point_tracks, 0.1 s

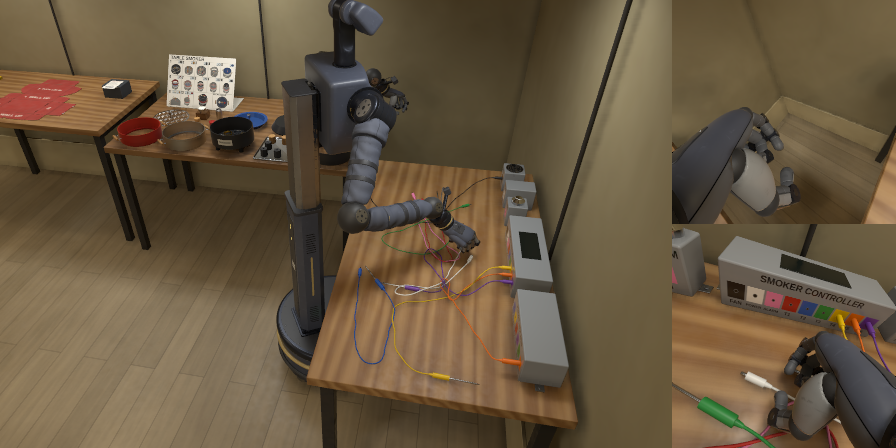R 443 74 1816, 17 57 80, 89 26 -37, 12, tips 17 28 106, 17 66 108, 7 43 74, -10 40 66, -21 39 59. L 288 -487 2319, 24 90 36, -72 42 -55, 12, tips 17 -27 107, 17 -66 108, 6 -44 74, -10 -40 66, -21 -39 60. Base. Camera 2032, -1 -80 -60
0: (463.0, 224.8, 1.719)
1: (457.6, 243.1, 1.822)
2: (466.5, 245.6, 1.810)
3: (0.017, 0.028, 0.106)
4: (0.017, 0.066, 0.108)
5: (0.007, 0.043, 0.074)
6: (-0.010, 0.040, 0.066)
7: (-0.021, 0.039, 0.059)
10: (394.3, 86.8, 2.275)
11: (397.3, 114.7, 2.310)
12: (402.1, 112.5, 2.328)
13: (0.017, -0.027, 0.107)
14: (0.017, -0.066, 0.108)
15: (0.006, -0.044, 0.074)
16: (-0.010, -0.040, 0.066)
17: (-0.021, -0.039, 0.060)
base: (0.000, 0.000, 0.000)

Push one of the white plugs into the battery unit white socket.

0: (463.1, 224.9, 1.719)
1: (457.5, 243.2, 1.821)
2: (466.5, 245.7, 1.810)
10: (394.2, 86.8, 2.275)
11: (397.3, 114.7, 2.309)
12: (402.0, 112.5, 2.327)
15: (0.007, -0.044, 0.074)
